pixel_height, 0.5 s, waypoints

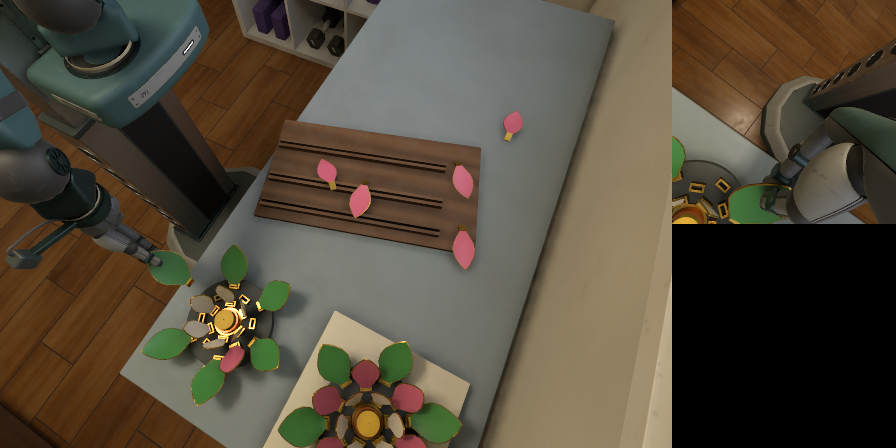R -337 538 167, 50 80 -34, -66 60 45, 0, tips 15 36 125, 22 49 125, 4 53 125. Base. Camera 710, -4 92 39, 100 4 0

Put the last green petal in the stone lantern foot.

R158270120500511500501t502509498i499496498m500499499 B500500500
